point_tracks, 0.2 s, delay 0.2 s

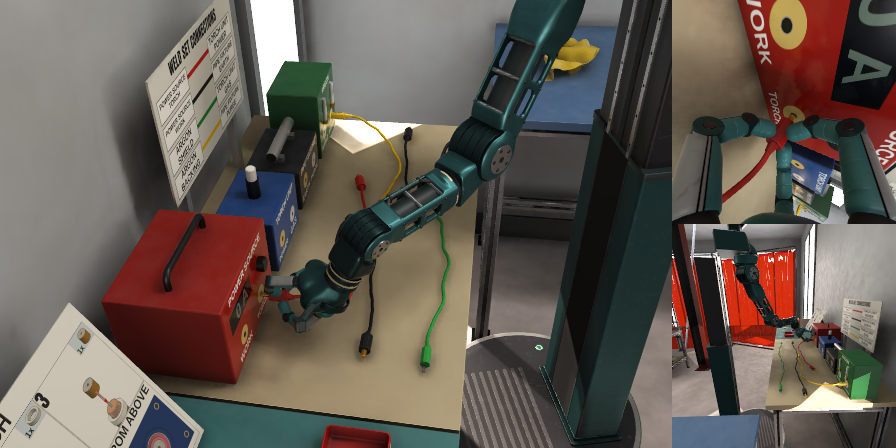R -105 127 1275, -73 18 66, -22 -98 2, 17, tips 0 -19 136, 10 6 135, -17 10 136. Base. Camera 943, -5 -78 -62
0: (324.6, 286.3, 1.196)
1: (278.6, 304.3, 1.275)
2: (274.1, 284.2, 1.276)
3: (0.000, -0.019, 0.136)
4: (0.010, 0.006, 0.135)
5: (-0.017, 0.010, 0.136)
base: (0.000, 0.000, 0.000)

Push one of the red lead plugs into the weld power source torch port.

0: (320.3, 285.1, 1.202)
1: (273.8, 299.1, 1.281)
2: (271.1, 287.2, 1.281)
3: (0.000, -0.012, 0.131)
4: (0.009, 0.006, 0.136)
5: (-0.007, 0.001, 0.127)
